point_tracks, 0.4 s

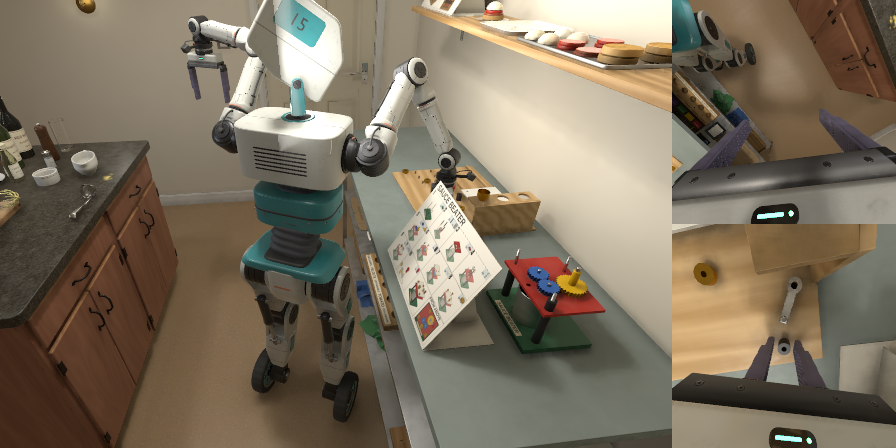R 380 -3 1438, 1 82 57, -16 56 -81, 36. L -492 -504 1547, 1 83 56, -94 -19 29, 128. Base. Camera 835, -1 -83 -56
0: (442.3, 194.2, 1.370)
1: (437.0, 218.1, 1.461)
2: (437.8, 226.5, 1.415)
10: (205.8, 65.0, 1.479)
11: (196.1, 95.0, 1.568)
12: (227.5, 98.6, 1.525)
base: (0.000, 0.000, 0.000)

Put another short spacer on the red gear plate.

0: (442.2, 194.1, 1.370)
1: (437.2, 220.7, 1.446)
2: (437.5, 223.7, 1.430)
